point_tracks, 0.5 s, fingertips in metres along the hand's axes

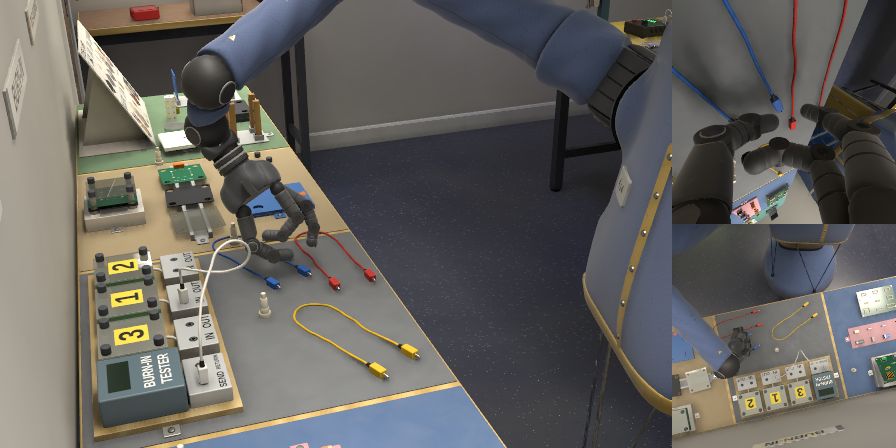R -73 43 1488, 58 80 14, 81 -59 2, 0, tips 0 -18 170, 15 31 178, -15 -25 119. Base. Camera 720, -4 -90 -42
0: (254.3, 192.7, 1.471)
1: (289.6, 250.5, 1.488)
2: (298.7, 243.9, 1.488)
3 thumb: (0.000, -0.018, 0.170)
4 index: (0.015, 0.031, 0.178)
5 middle: (-0.015, -0.025, 0.119)
base: (0.000, 0.000, 0.000)

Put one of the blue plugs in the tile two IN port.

0: (257.2, 209.8, 1.481)
1: (292.2, 267.0, 1.498)
2: (301.5, 260.2, 1.499)
